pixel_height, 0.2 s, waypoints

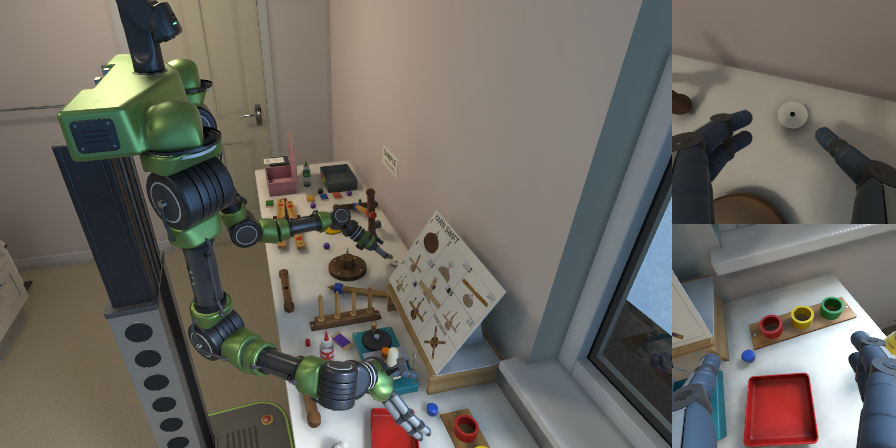R 165 824 599, 77 64 -2, -3 0 -100, 126, tips 0 -75 146, 12 74 147, -12 74 147. L 169 915 1330, 63 67 39, 44 10 -89, 63, tips 0 41 145, 12 -40 147, -12 -40 147. Base. Camera 996, -1 51 86, 100 2 0

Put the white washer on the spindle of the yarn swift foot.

R415400172i500500500m500500500 L392251068500493500501t500500500i500500500m500500500
